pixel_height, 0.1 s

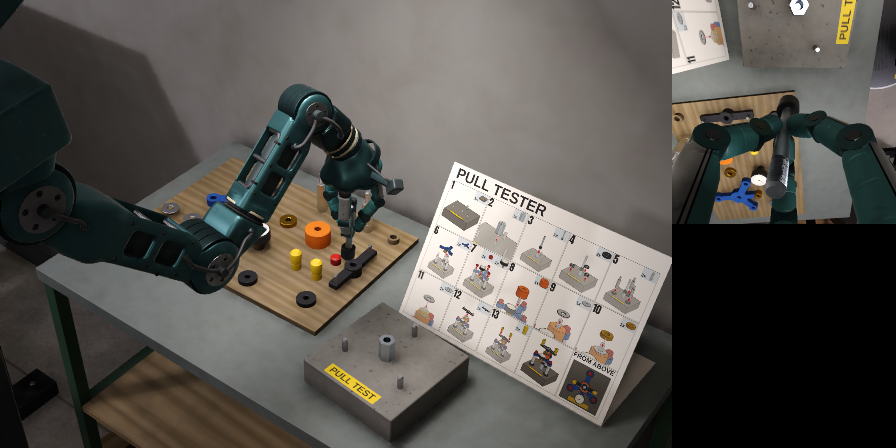R 15 999 1301, 0 100 0, -96 0 -28, 5, tips 0 -10 152, 10 6 152, -10 5 151. Base. Camera 1271, -1 61 79, 100 1 0

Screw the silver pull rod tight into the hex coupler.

R370253245501504499511t501522486i475481479m525485481 B500500500
